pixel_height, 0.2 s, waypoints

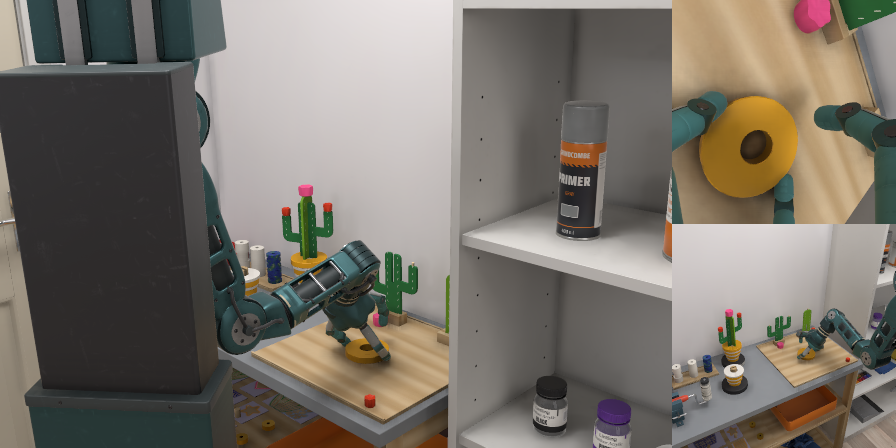R 52 682 1418, 41 79 46, 91 -30 -29, 83, tips 0 -60 153, 32 18 151, -46 27 153. Base. Camera 724, -1 30 95, 100 3 0

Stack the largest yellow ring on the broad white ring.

R372333046500500500489t500504500i507503501m505495500 B500500500
